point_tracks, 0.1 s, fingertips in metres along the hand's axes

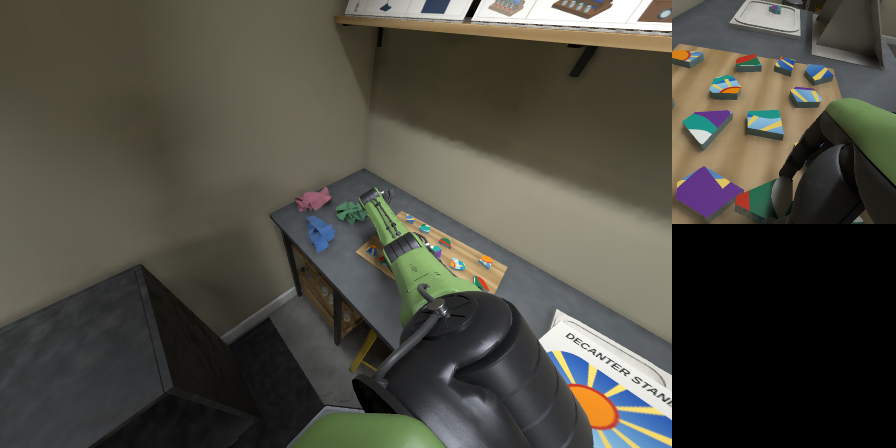R 245 73 851, 31 49 81, 52 63 -58, 23, tips 15 19 124, 15 71 125, 6 44 63, -10 42 56. Base. Head -40 45. Camera 722, 0 -71 -71
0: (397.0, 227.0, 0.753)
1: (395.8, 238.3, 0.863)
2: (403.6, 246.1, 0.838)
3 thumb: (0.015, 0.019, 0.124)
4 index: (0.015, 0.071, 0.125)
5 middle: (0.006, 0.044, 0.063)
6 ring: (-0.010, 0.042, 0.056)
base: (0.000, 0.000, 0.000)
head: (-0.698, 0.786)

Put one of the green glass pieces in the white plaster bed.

0: (407.9, 218.4, 0.759)
1: (404.0, 228.0, 0.872)
2: (409.9, 232.5, 0.860)
3 thumb: (0.016, 0.031, 0.122)
4 index: (0.016, 0.059, 0.123)
5 middle: (0.006, 0.045, 0.063)
head: (-0.695, 0.786)
